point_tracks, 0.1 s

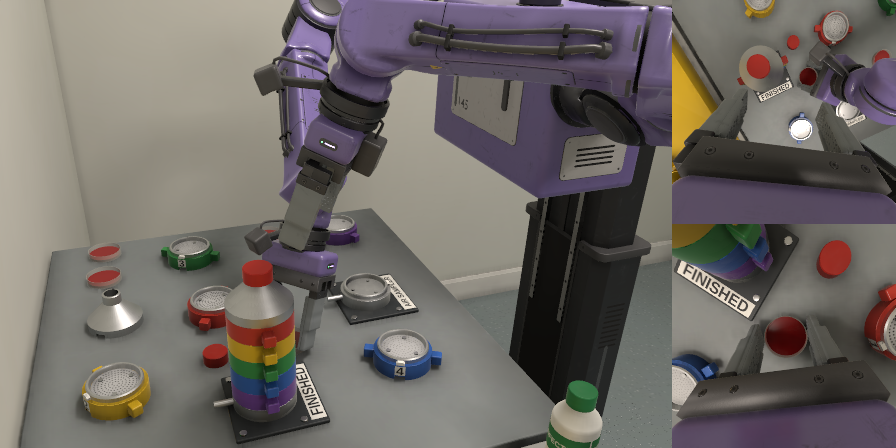R -69 151 858, -18 98 11, -88 -21 44, 55. L -29 -9 686, -33 80 50, 29 -42 86, 88. Base. Camera 1331, 0 -90 -43
0: (300.4, 247.8, 0.846)
1: (308.5, 340.3, 0.842)
2: (262.7, 324.6, 0.875)
10: (345.5, 118.3, 0.626)
11: (323.5, 196.2, 0.732)
12: (291.9, 235.9, 0.639)
base: (0.000, 0.000, 0.000)

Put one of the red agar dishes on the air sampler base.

0: (299.9, 247.8, 0.846)
1: (306.6, 339.9, 0.843)
2: (263.3, 325.0, 0.874)
